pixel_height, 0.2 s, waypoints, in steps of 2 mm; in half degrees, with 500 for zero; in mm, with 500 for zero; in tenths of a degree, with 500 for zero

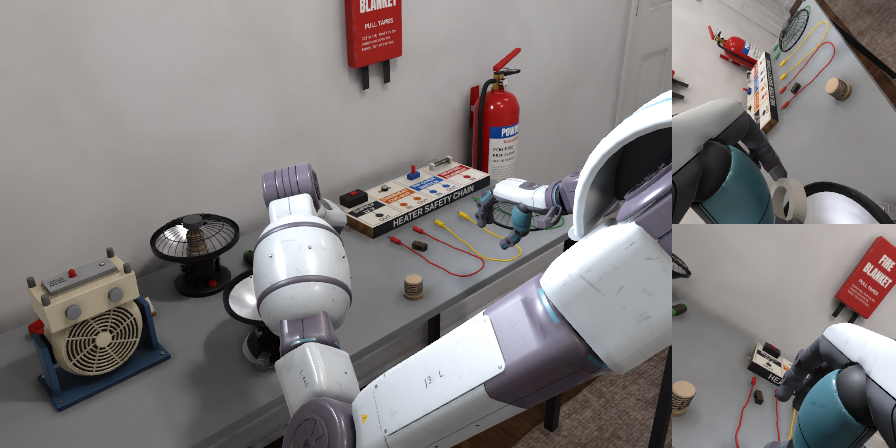R 294 704 1264, -25 90 35, -51 -43 75, 45, tips 22 25 153, 30 90 154, 6 91 154. L -88 680 1155, -33 90 28, -61 2 -79, 27, tips 22 -24 153, 22 -88 154, 9 -55 79. Base. Camera 1632, -3 47 88, 100 6 0

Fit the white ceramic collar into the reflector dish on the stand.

R495229464500500500501t500499500i500501500 L285263474500499500485t501485497i502515497m500500500 B500500500
